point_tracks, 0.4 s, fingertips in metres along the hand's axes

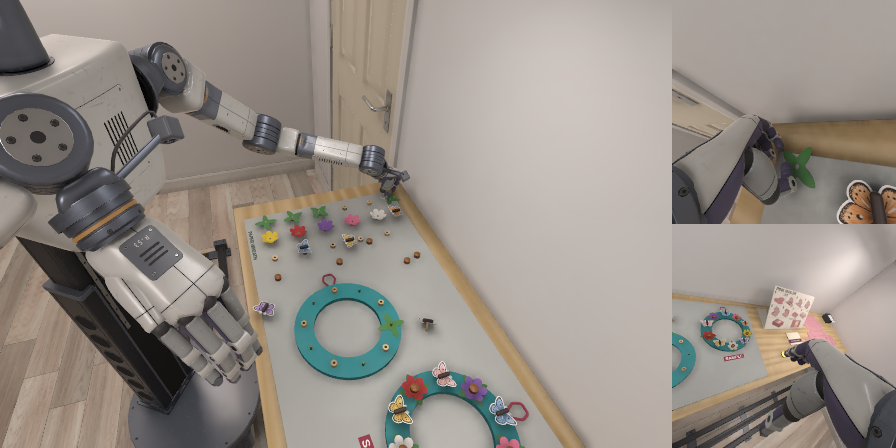R -138 109 403, 0 73 68, 87 34 -37, 96, tips 15 -12 123, 21 106 124, 4 106 125, -13 107 122, -28 104 102. L 183 -99 1276, 2 72 70, -59 57 -57, 11, tips 17 -29 106, 18 -66 108, 6 -43 74, -10 -40 66, -21 -39 60. Base. Camera 800, 0 -73 -68
0: (174.1, 247.6, 0.321)
1: (168.6, 301.9, 0.424)
2: (248.7, 349.6, 0.381)
3 thumb: (0.015, -0.012, 0.123)
4 index: (0.021, 0.106, 0.124)
5 middle: (0.004, 0.106, 0.125)
6 ring: (-0.013, 0.107, 0.122)
7 little: (-0.028, 0.104, 0.102)
10: (391.6, 164.9, 1.192)
11: (386.3, 196.3, 1.267)
12: (390.9, 191.6, 1.284)
13 thumb: (0.017, -0.029, 0.106)
14 index: (0.018, -0.066, 0.108)
15 middle: (0.006, -0.043, 0.074)
16 ring: (-0.010, -0.040, 0.066)
17 little: (-0.021, -0.039, 0.060)
base: (0.000, 0.000, 0.000)

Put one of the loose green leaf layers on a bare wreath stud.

0: (174.4, 247.4, 0.321)
1: (168.8, 301.7, 0.424)
2: (248.9, 349.4, 0.382)
10: (392.1, 163.9, 1.189)
11: (385.2, 196.7, 1.259)
12: (392.4, 189.6, 1.285)
13 thumb: (0.016, -0.017, 0.107)
14 index: (0.017, -0.075, 0.107)
15 middle: (0.006, -0.043, 0.075)
